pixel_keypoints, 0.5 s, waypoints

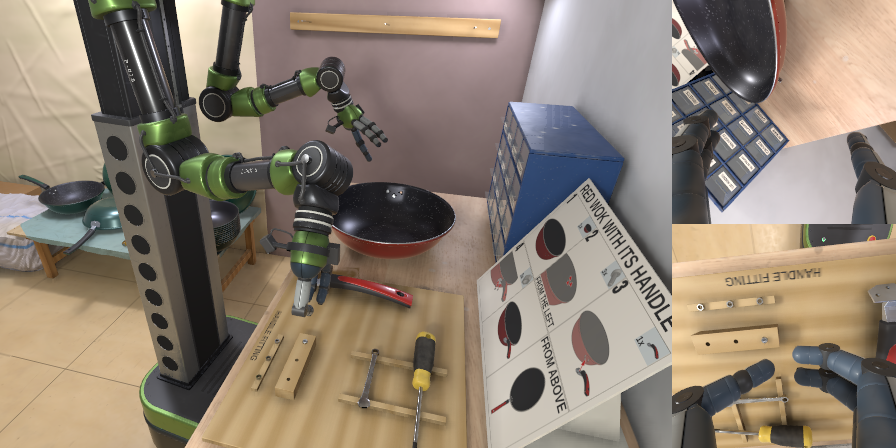R -41 142 714, -2 87 50, 25 -48 84, 16, tips 0 -17 129, 12 16 131, -12 16 131. L 108 -213 1202, 58 81 -5, -14 16 98, 126, tips 0 75 145, 12 -74 147, -12 -74 147. Base. Camera 1439, 2 -87 -49

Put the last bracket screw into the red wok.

R469567484467668481474643488t500500500i500500500m500500500 L512337500 B500500500
